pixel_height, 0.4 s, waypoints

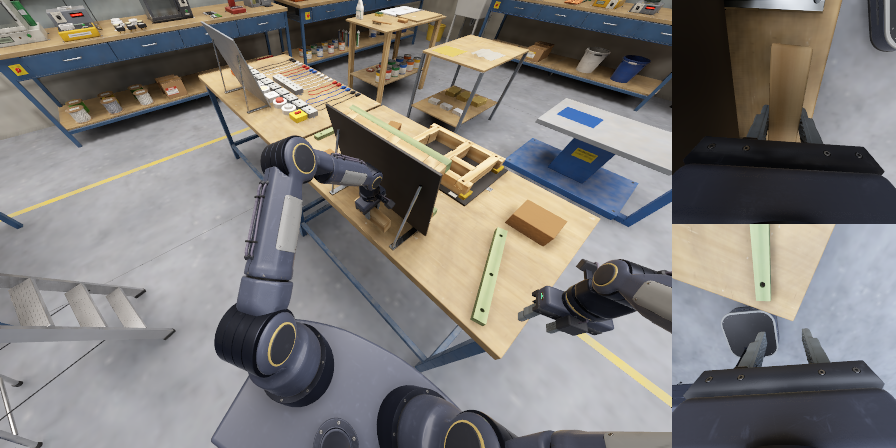R 481 581 147, 0 100 0, 90 0 -44, 51. L 143 699 589, 19 97 16, -75 24 -61, 38. Base. Head 26 53. Camera 773, 0 80 61, 100 0 0

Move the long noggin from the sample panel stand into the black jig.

R536321192 L348221128494500506490 B500500500 E500501
